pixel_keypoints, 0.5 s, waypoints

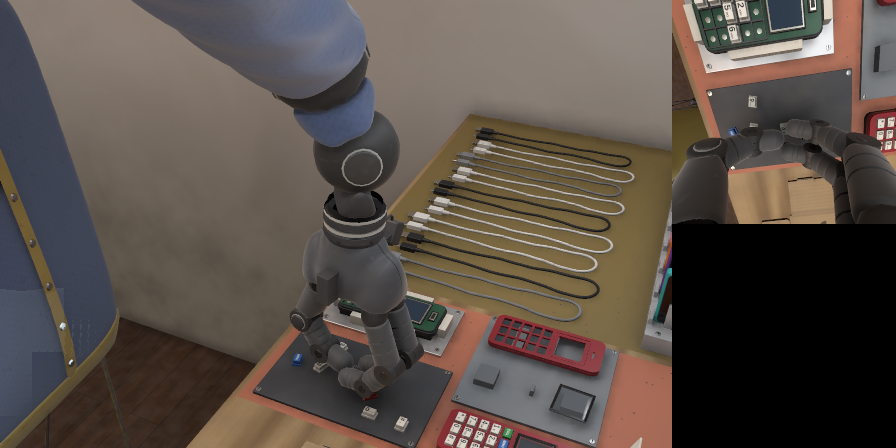R 16 159 812, -1 86 52, 79 32 -52, 0, tips 0 -12 159, 15 11 161, -15 7 160. Camera 573, 1 -86 -52

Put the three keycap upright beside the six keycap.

R543500566522630556536642557t500503499i500496498m500500500
